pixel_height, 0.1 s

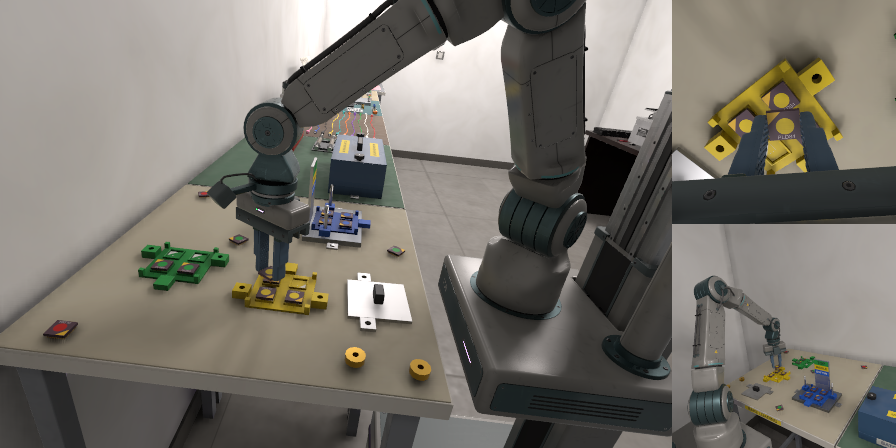R -73 339 530, 0 100 -1, -80 0 60, 27. Camera 393, 4 43 90, 100 -10 0

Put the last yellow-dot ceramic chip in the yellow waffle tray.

R289265047501454500495
